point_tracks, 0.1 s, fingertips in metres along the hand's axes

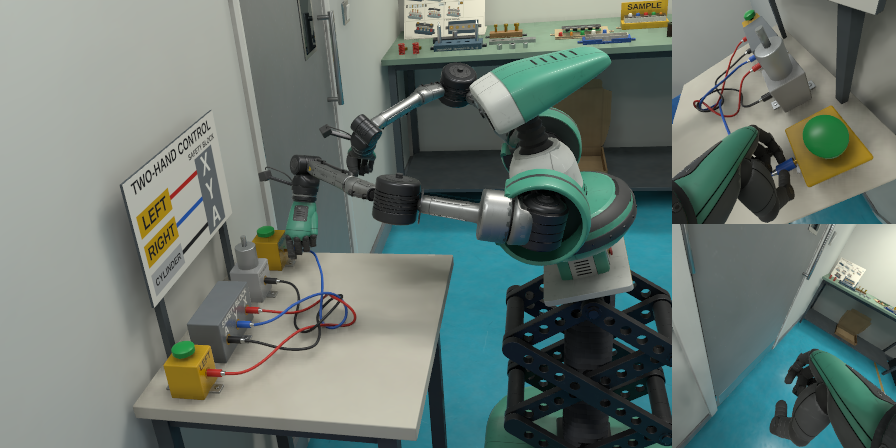R 39 -111 2043, -14 88 44, 6 -44 90, 14, tips 17 27 107, 17 68 108, 7 43 74, -10 40 66, -21 39 60. L -97 72 1857, 2 75 66, 14 -65 75, 1, tips 17 -36 106, 19 -58 108, 6 -45 63, -10 -43 56, -22 -41 51. Base. Camera 892, -12 -89 -43
0: (356.2, 141.5, 1.990)
1: (349.1, 184.9, 2.028)
2: (349.7, 180.1, 2.058)
3 thumb: (0.017, 0.027, 0.107)
4 index: (0.017, 0.068, 0.108)
5 middle: (0.007, 0.043, 0.074)
6 ring: (-0.010, 0.040, 0.066)
7 little: (-0.021, 0.039, 0.060)
10: (293.3, 215.3, 1.778)
11: (296.6, 249.2, 1.865)
12: (295.1, 255.0, 1.849)
13 thumb: (0.017, -0.036, 0.106)
14 index: (0.019, -0.058, 0.108)
15 middle: (0.006, -0.045, 0.063)
16 ring: (-0.010, -0.043, 0.056)
17 little: (-0.022, -0.041, 0.051)
base: (0.000, 0.000, 0.000)

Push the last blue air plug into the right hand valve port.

0: (356.2, 141.4, 1.990)
1: (349.1, 184.8, 2.028)
2: (349.7, 180.0, 2.058)
4 index: (0.017, 0.067, 0.108)
5 middle: (0.007, 0.043, 0.075)
6 ring: (-0.010, 0.040, 0.065)
7 little: (-0.022, 0.039, 0.059)
10: (292.7, 215.4, 1.779)
11: (295.8, 249.5, 1.865)
12: (294.4, 255.0, 1.850)
13 thumb: (0.022, -0.060, 0.090)
14 index: (0.024, -0.032, 0.086)
15 middle: (0.006, -0.044, 0.063)
16 ring: (-0.010, -0.042, 0.056)
17 little: (-0.021, -0.040, 0.051)
